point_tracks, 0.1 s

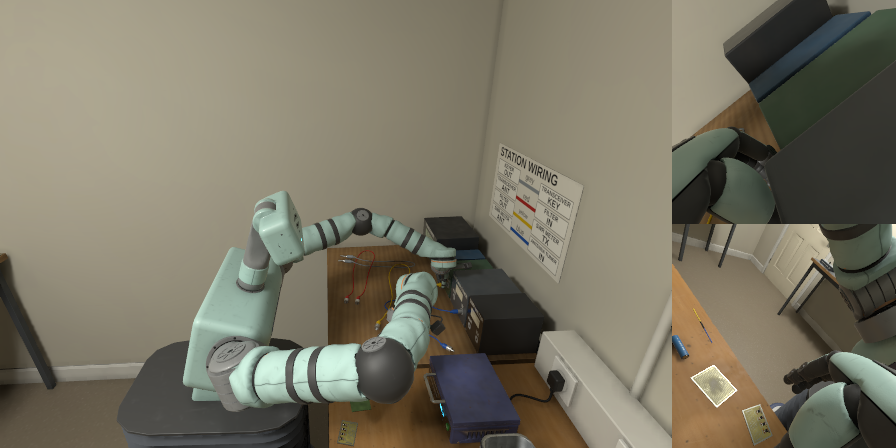R 110 335 818, 10 96 27, -93 19 -31, 81, tips 13 -10 103, 18 89 104, 3 90 105. L 387 218 1343, 21 88 42, 6 42 -90, 8, tips 10 -29 104, 19 -50 105, 6 -49 104. Base. Camera 822, -4 -91 -42
0: (380.8, 326.8, 0.786)
1: (404.5, 367.8, 0.833)
2: (363.9, 382.1, 0.802)
3: (0.013, -0.010, 0.103)
4: (0.018, 0.089, 0.104)
5: (0.003, 0.090, 0.105)
10: (438.6, 255.1, 1.292)
11: (442.9, 285.2, 1.331)
12: (440.5, 280.9, 1.356)
13: (0.010, -0.029, 0.104)
14: (0.019, -0.050, 0.105)
15: (0.006, -0.049, 0.104)
base: (0.000, 0.000, 0.000)

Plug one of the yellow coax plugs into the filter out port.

0: (382.1, 327.2, 0.786)
1: (405.5, 368.2, 0.834)
2: (365.0, 382.4, 0.802)
10: (440.7, 255.6, 1.293)
11: (444.9, 285.0, 1.335)
12: (443.1, 281.8, 1.353)
13: (0.024, -0.057, 0.090)
14: (0.017, -0.034, 0.098)
15: (0.004, -0.036, 0.097)
base: (0.000, 0.000, -0.001)
